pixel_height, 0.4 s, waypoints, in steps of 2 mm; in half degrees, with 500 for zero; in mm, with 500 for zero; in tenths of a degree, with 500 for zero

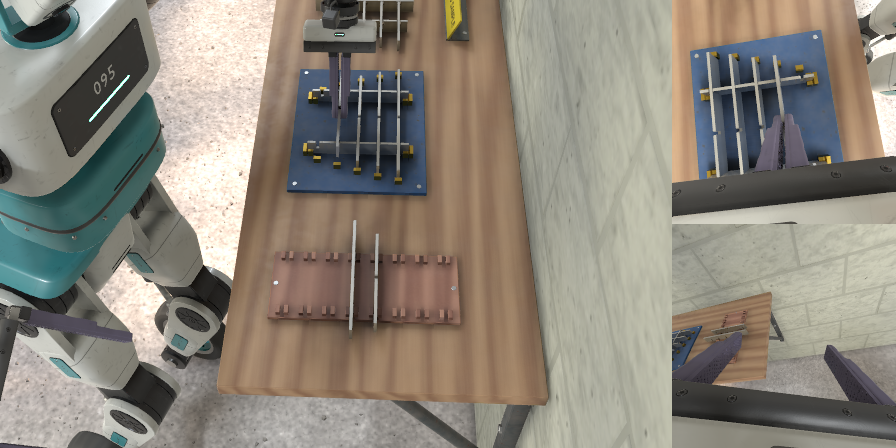R -281 845 413, 83 55 10, -14 38 -92, 128. L -14 1051 1096, -2 92 -39, -100 0 5, 5. Base. Camera 1921, -2 79 62, 100 2 0

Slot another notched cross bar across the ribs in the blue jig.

R107395538 L339118424500502499495 B500500500
